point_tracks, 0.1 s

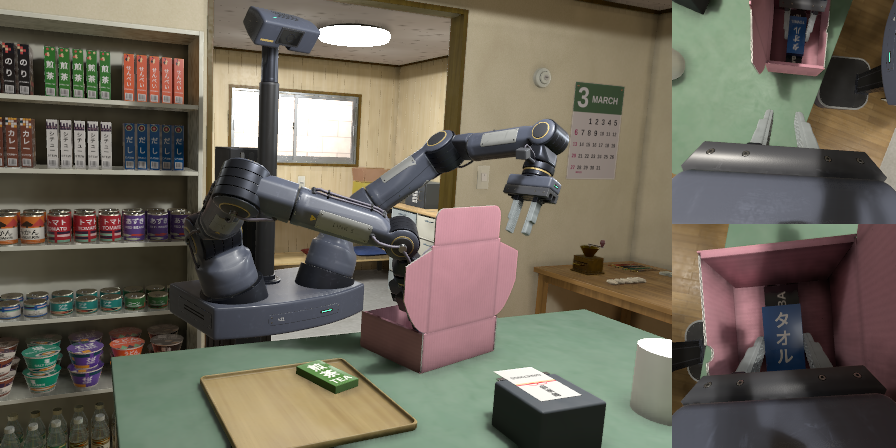R 191 219 1180, 30 87 40, 62 14 -77, 54. L 409 9 1286, -35 93 -13, -63 -13 77, 30. Base. Camera 417, 4 -99 -14
0: (413.3, 281.4, 1.132)
1: (414.7, 324.6, 1.209)
2: (441.7, 334.8, 1.151)
10: (534.2, 178.0, 1.301)
11: (508.1, 225.6, 1.305)
12: (527.6, 228.7, 1.267)
base: (0.000, 0.000, 0.000)

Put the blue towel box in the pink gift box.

0: (413.4, 281.4, 1.132)
1: (412.4, 323.7, 1.214)
2: (444.5, 335.8, 1.145)
10: (534.2, 178.0, 1.301)
11: (508.1, 225.6, 1.306)
12: (527.6, 228.7, 1.267)
